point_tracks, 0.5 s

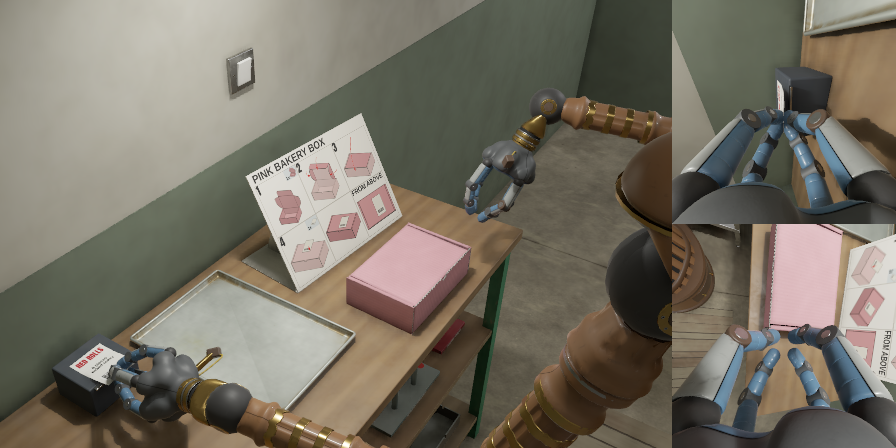R 336 -31 1678, -49 82 29, -34 -49 81, 24, tips 0 -22 179, 22 0 179, 0 21 179, -22 0 179. L -404 281 1356, -81 -9 58, 54 28 79, 2, tips 0 10 179, 11 0 179, 0 -11 179, -11 -1 179. Base. Camera 1936, 0 -82 -57
0: (506.5, 166.6, 1.643)
1: (482.6, 214.1, 1.660)
2: (473.4, 205.4, 1.695)
3: (0.000, -0.022, 0.179)
4: (0.022, 0.000, 0.179)
5: (0.000, 0.021, 0.179)
6: (-0.022, 0.000, 0.179)
10: (164.4, 385.3, 1.286)
11: (126.6, 371.7, 1.365)
12: (117.8, 370.3, 1.347)
13: (0.000, 0.010, 0.179)
14: (0.011, 0.000, 0.179)
15: (0.000, -0.011, 0.179)
16: (-0.011, -0.001, 0.179)
base: (0.000, 0.000, 0.000)

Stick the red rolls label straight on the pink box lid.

0: (506.7, 166.5, 1.643)
1: (482.8, 214.1, 1.660)
2: (473.6, 205.4, 1.695)
4: (0.021, 0.000, 0.179)
10: (162.5, 354.9, 1.256)
11: (125.0, 345.1, 1.336)
12: (116.2, 343.5, 1.321)
13: (0.000, 0.002, 0.174)
14: (-0.001, 0.000, 0.172)
15: (0.000, 0.001, 0.172)
16: (0.001, 0.000, 0.172)
